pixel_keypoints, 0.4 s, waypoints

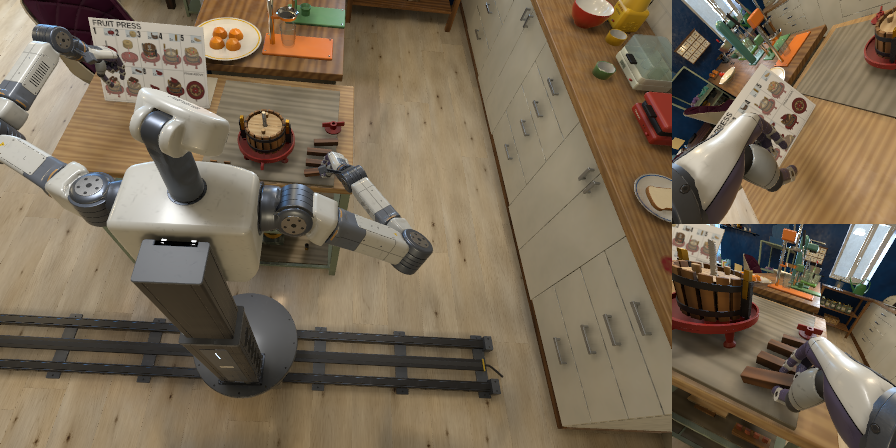R -48 -198 1422, -49 25 84, 2 -96 29, 9, tips 15 30 124, 16 64 126, 7 43 67, -10 41 60, -21 40 54. L -721 -473 1270, -8 51 86, -51 72 -47, 16, tips 15 -25 124, 15 -69 126, 6 -44 74, -10 -40 66, -21 -39 59. Base. Camera 2023, 8 -51 -86

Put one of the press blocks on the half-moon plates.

R500360465483391462481384459t501507498i501493498m500501498r500501498l500501499 L265235501278287502284280499t499501500i500500500m501501499r500500500l500500500 B500500500
